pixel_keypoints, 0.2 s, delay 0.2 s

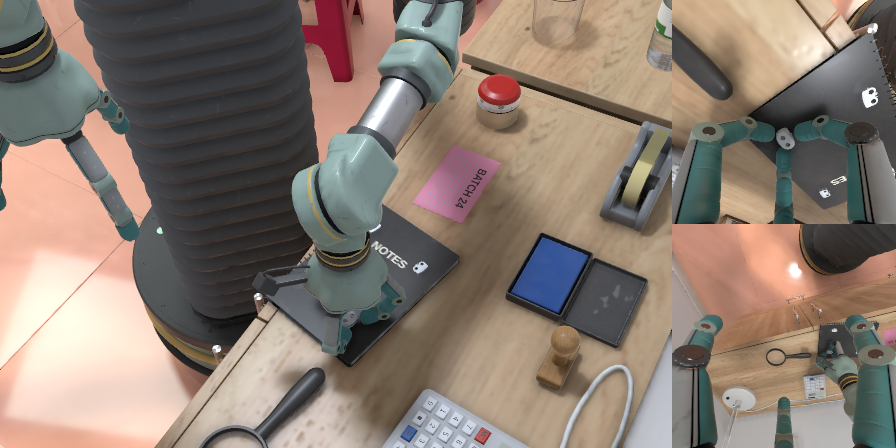R -246 -42 762, 7 62 78, 97 -22 9, 142, tips 0 -82 147, 71 41 147, -71 41 147. L 18 122 966, 7 62 78, -64 -57 51, 25, tips 0 21 132, 17 -10 132, -17 -10 132. Camera 844, -7 -62 -78

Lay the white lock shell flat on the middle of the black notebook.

R201295500162461500328408500 L508562500505635497522659503t500495500i495503501m505503501
